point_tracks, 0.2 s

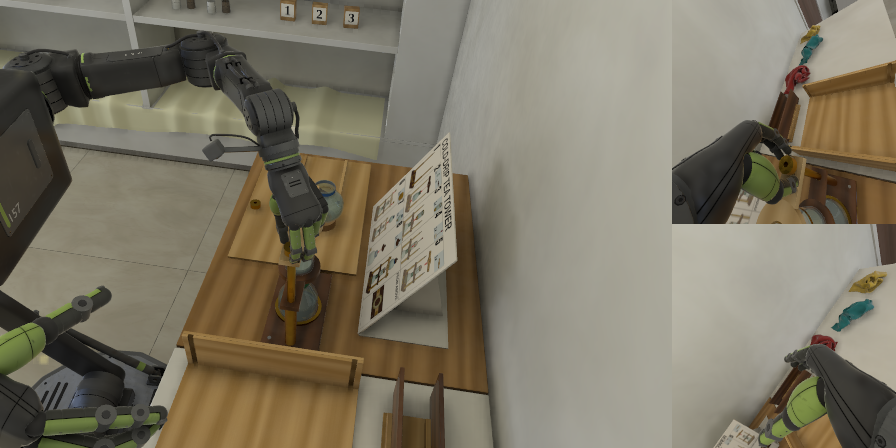R -180 112 440, 71 -18 69, 51 80 -32, 96, tips 15 -12 123, 21 106 124, 4 106 125, -13 107 122, -28 104 102. L -75 37 873, -6 73 68, -52 -61 60, 31, tips 16 -23 124, 24 -69 126, 6 -69 125, -10 -41 60, -22 -41 54. Base. Camera 1699, 7 -73 -68
0: (-49.8, 417.5, 0.358)
1: (96.9, 297.9, 0.458)
2: (149.4, 418.4, 0.421)
3: (0.015, -0.012, 0.123)
4: (0.021, 0.106, 0.124)
5: (0.004, 0.106, 0.125)
6: (-0.013, 0.107, 0.122)
7: (-0.028, 0.104, 0.102)
10: (290.6, 190.2, 0.791)
11: (283.3, 235.8, 0.888)
12: (297.7, 254.9, 0.858)
13: (0.016, -0.023, 0.124)
14: (0.024, -0.069, 0.126)
15: (0.006, -0.069, 0.125)
16: (-0.010, -0.041, 0.060)
17: (-0.022, -0.041, 0.054)
base: (0.000, 0.000, 0.000)

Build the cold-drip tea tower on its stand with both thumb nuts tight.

0: (-50.5, 418.4, 0.357)
1: (96.6, 298.7, 0.458)
2: (149.0, 419.2, 0.421)
10: (290.5, 190.7, 0.790)
11: (278.5, 238.7, 0.883)
12: (301.8, 252.6, 0.863)
13: (0.016, -0.024, 0.124)
15: (0.006, -0.070, 0.125)
16: (-0.010, -0.040, 0.065)
17: (-0.021, -0.039, 0.057)
